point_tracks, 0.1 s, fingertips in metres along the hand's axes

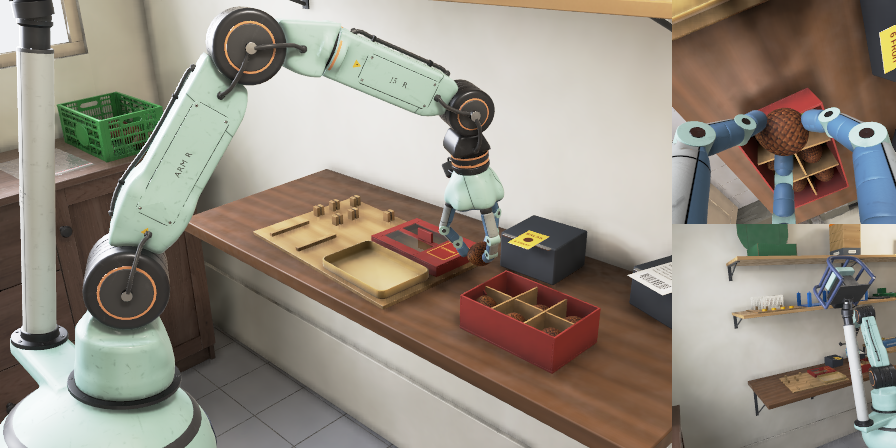R 243 40 1235, 18 87 46, 96 -6 -27, 35, tips 0 -25 147, 22 13 147, -22 12 146. Base. Camera 675, -5 -91 -41
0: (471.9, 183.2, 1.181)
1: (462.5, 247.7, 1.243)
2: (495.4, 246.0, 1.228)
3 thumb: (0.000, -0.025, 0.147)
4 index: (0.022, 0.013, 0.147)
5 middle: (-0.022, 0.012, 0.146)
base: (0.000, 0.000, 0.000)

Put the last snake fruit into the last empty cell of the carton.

0: (501.8, 182.9, 1.169)
1: (489.1, 249.8, 1.223)
2: (513.3, 249.1, 1.217)
3 thumb: (0.000, -0.017, 0.144)
4 index: (0.011, 0.007, 0.142)
5 middle: (-0.012, 0.007, 0.142)
